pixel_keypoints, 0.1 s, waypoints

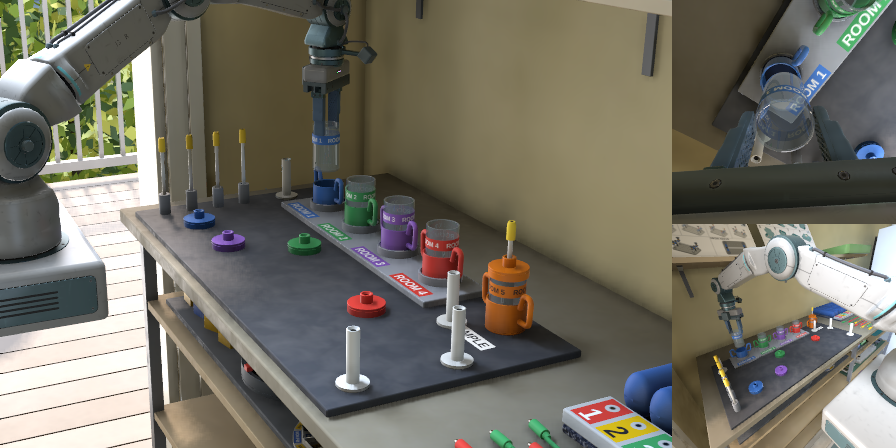R -18 -188 1988, -1 95 33, -41 29 -86, 52. Base. Camera 656, 0 -95 -33

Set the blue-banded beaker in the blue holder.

R492258501498347499484357502 B500500500
